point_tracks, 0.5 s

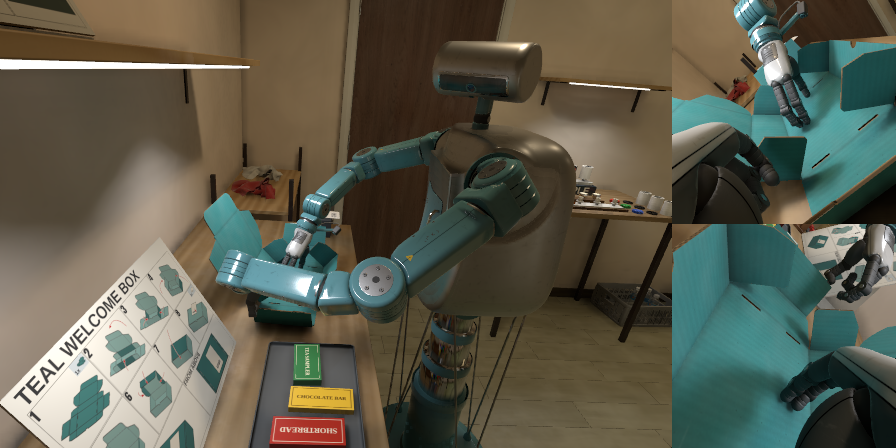R -133 153 1181, -23 88 41, -41 30 -86, 83, tips 14 -4 124, 20 93 125, 5 95 125. L -195 197 938, -8 83 55, 2 55 -83, 25, tips 16 -21 105, 16 -77 108, 6 -44 74. Base. Camera 611, 7 -92 -38
0: (299.2, 239.0, 1.131)
1: (300.1, 266.0, 1.225)
2: (283.1, 279.7, 1.136)
3: (0.014, -0.004, 0.124)
4: (0.020, 0.093, 0.125)
5: (0.005, 0.095, 0.125)
10: (254.2, 265.5, 0.872)
11: (254.3, 309.8, 0.919)
12: (257.0, 296.6, 0.956)
13: (0.016, -0.021, 0.105)
14: (0.016, -0.077, 0.108)
15: (0.006, -0.044, 0.074)
base: (0.000, 0.000, 0.000)

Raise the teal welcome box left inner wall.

0: (299.1, 242.8, 1.137)
1: (300.2, 269.1, 1.231)
2: (283.8, 283.0, 1.145)
3: (0.015, -0.001, 0.124)
4: (0.021, 0.095, 0.125)
10: (271.8, 285.9, 0.854)
11: (270.8, 333.6, 0.889)
12: (273.1, 319.0, 0.932)
13: (0.017, -0.017, 0.106)
14: (0.017, -0.078, 0.107)
15: (0.007, -0.044, 0.074)
